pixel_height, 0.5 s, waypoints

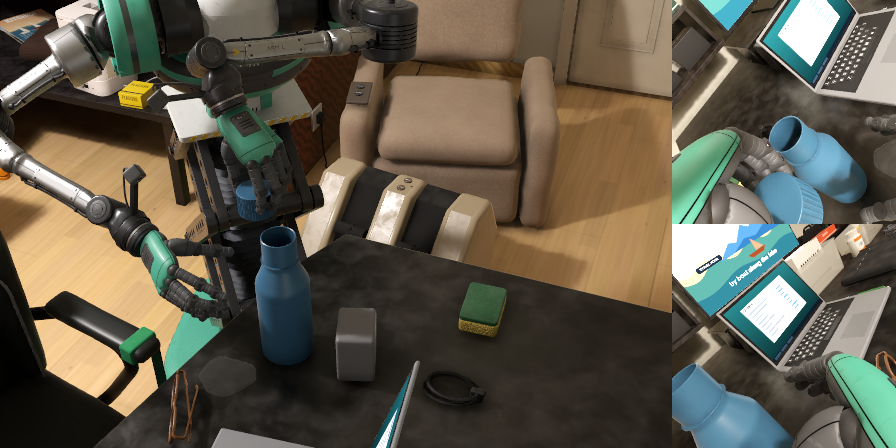R -202 821 996, 94 34 3, 3 1 -100, 96, tips 15 -12 123, 21 106 124, 4 106 125, -13 107 122, -28 104 102. L -156 725 1070, 0 100 1, -66 -1 75, 50, tips 17 -15 124, 21 -78 125, 3 -81 125, -13 -76 121, -28 -75 109. Camera 979, -2 59 81, 100 3 0

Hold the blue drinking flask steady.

R267282141499500501500t500500500i500500500 L269208282500456499485t502462489i499522495m501514497r501506499l500500500
